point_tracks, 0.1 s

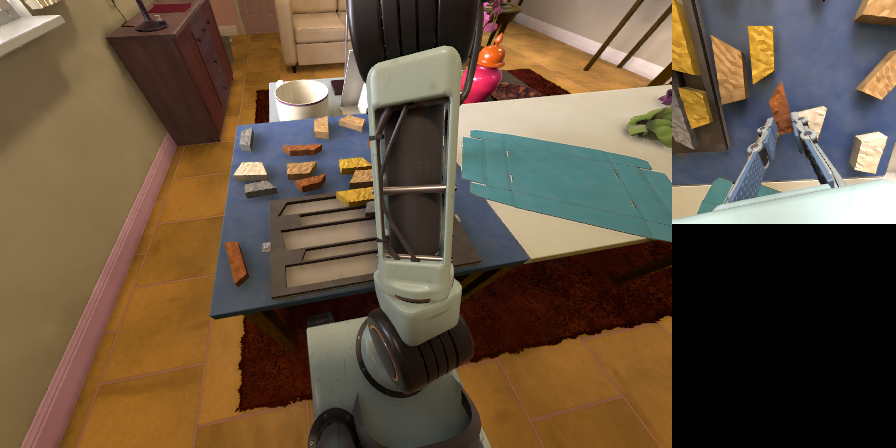R 157 -260 638, 0 58 82, -39 -75 53, 25. Base. Camera 1252, 0 -59 -81
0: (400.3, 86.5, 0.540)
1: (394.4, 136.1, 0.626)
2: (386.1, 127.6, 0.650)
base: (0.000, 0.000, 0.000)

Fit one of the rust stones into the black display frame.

0: (413.6, 98.4, 0.502)
1: (404.0, 148.6, 0.590)
2: (397.8, 141.6, 0.608)
